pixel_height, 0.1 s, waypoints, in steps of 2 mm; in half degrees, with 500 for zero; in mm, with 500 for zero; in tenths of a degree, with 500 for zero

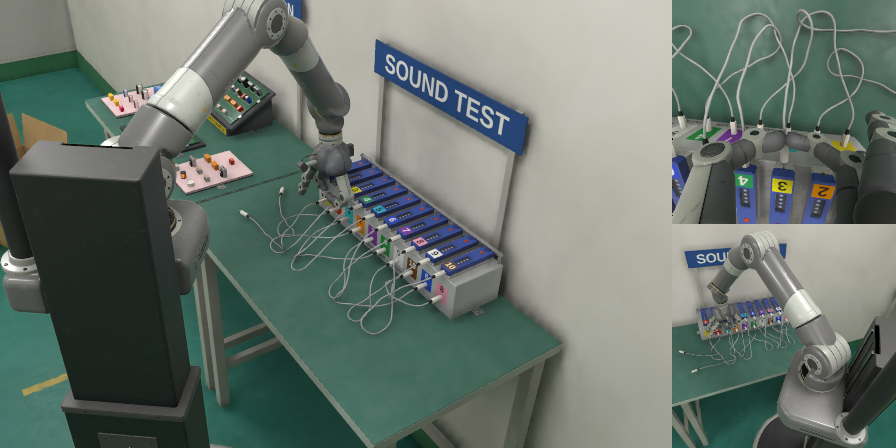R 10 1002 1556, 6 100 -7, -56 9 82, 0, tips 0 -10 157, 30 110 168, 0 12 160, -30 110 168. Base. Camera 1912, 1 57 82, 100 -1 0

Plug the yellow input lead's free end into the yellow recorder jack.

R334202454500501500501t500501499i500500500m500498499r500500500 B500500499
